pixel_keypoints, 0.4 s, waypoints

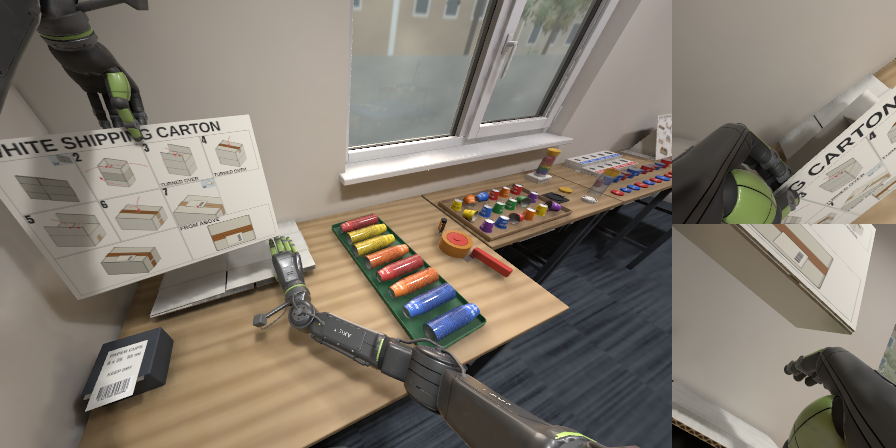R -183 110 700, -38 -9 92, -18 -97 -18, 96, tips 15 -15 122, 21 105 124, 4 106 125, -13 107 121, -28 104 102. L -373 -170 424, 11 92 38, 37 32 -87, 0, tips 15 -38 123, 20 -50 125, 4 -50 124, -13 -47 121, -27 -48 109. Base. Head -5 38. Camera 619, 0 -79 -61

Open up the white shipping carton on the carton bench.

R448569499445571501438525492t498511503i500501500m500500500r500500500l500500500 L272251499301365498305365498t503469484i498525485m500503498r501505498l499499501 E495500
